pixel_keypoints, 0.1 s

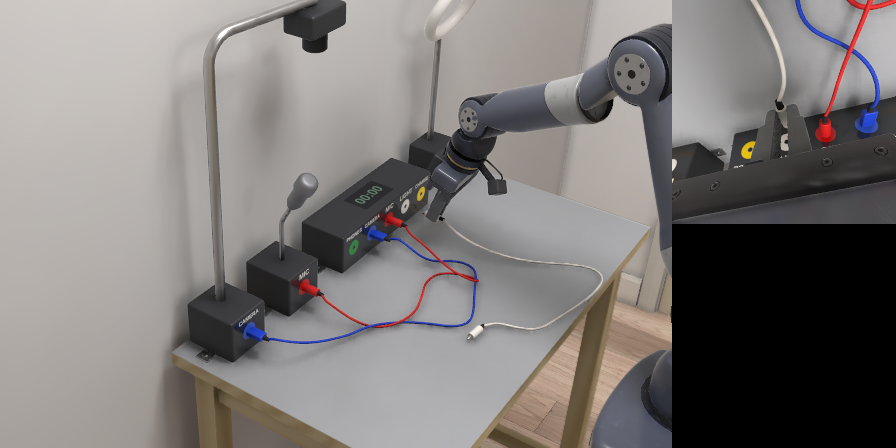R 179 -22 1764, -30 69 66, -54 45 -71, 10. Base. Camera 996, 2 -84 -54

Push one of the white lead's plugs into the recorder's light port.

R615407510593475508588482512 B500500500
